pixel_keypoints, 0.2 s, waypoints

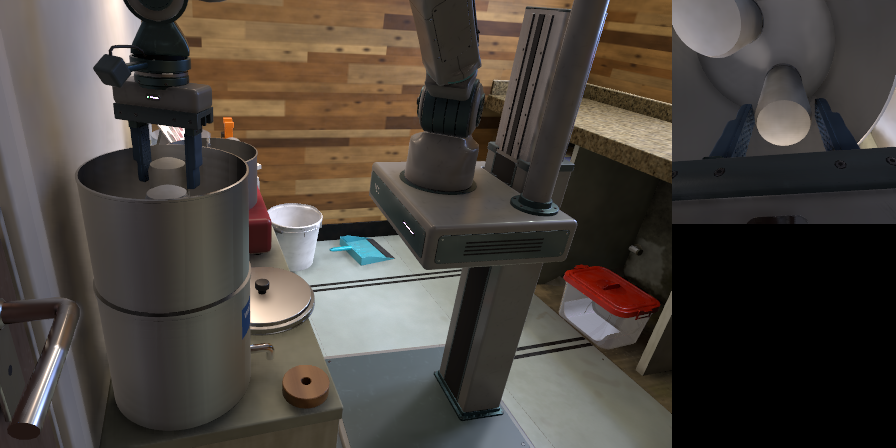R -224 -66 632, -8 90 43, -98 -16 14, 58. Camera 1252, 7 -90 -44

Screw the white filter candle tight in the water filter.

R326290498365425527299427469
